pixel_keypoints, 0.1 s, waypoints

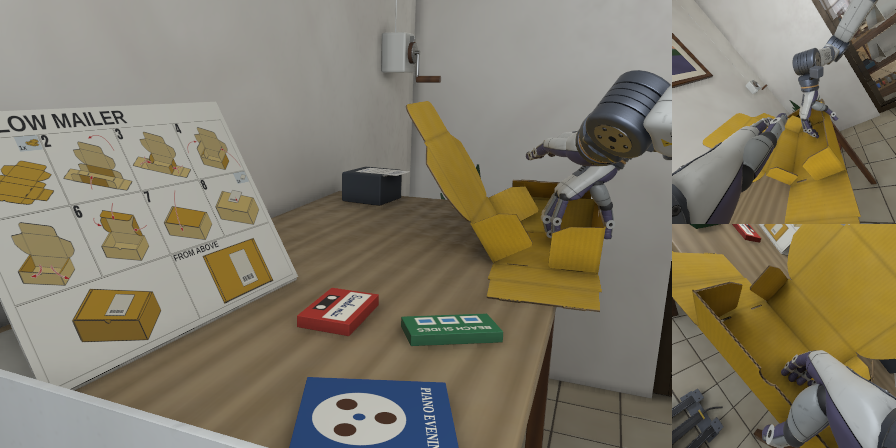R 450 20 1082, 14 97 22, -99 11 12, 72, tips 15 3 124, 21 91 126, 4 89 125, -12 90 121, -27 91 109. L 340 -34 840, 1 77 64, -4 64 -77, 29, tips 59 -102 75, 26 -142 99, 4 -150 105, -17 -140 102, -39 -118 91. Base. Camera 1079, 0 -97 -24

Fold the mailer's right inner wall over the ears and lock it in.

R737426502772516501714527503t501498500i500509499m500509501r500503500l499503499 L712387541721506529710473533t497498499i501498497m500498497r499495495l500498497 B500500500
